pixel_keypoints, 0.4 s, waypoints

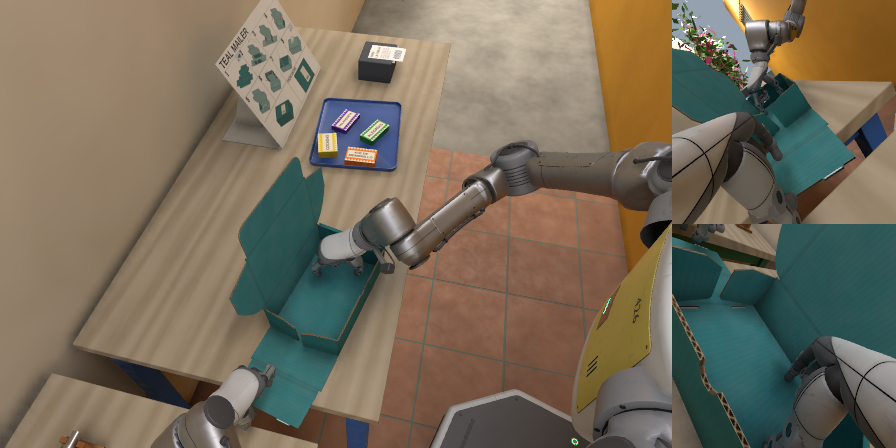R 2 115 1109, 2 53 85, -100 0 2, 50, tips 11 4 133, 15 94 135, 7 47 79, -11 44 70. L -144 340 925, 13 44 89, -41 84 -36, 28, tips 15 -20 122, 17 -82 124, 6 -47 80, -11 -43 71. Base. Camera 957, -3 -62 -78

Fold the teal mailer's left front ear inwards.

R501537517516574515489574516t500503500i501500501m500500500r500500500 L409741507420774505433734507t500500500i500500500m500500500r500500500 B500500500
